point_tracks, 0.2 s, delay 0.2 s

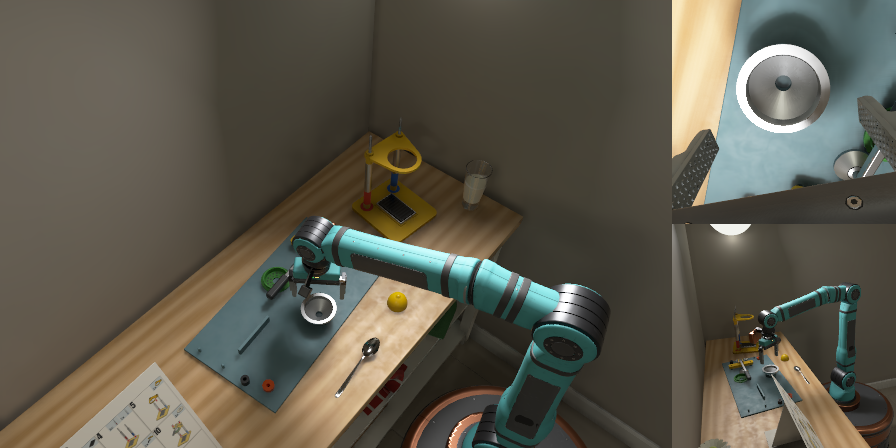R -45 174 1447, 0 63 78, -100 -5 5, 110. Base. Camera 1347, 0 -64 -77
0: (315.9, 264.6, 1.354)
1: (342.8, 293.1, 1.444)
2: (291.9, 290.1, 1.450)
base: (0.000, 0.000, 0.000)

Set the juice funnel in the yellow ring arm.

0: (315.0, 268.6, 1.359)
1: (341.9, 297.1, 1.449)
2: (291.2, 294.1, 1.455)
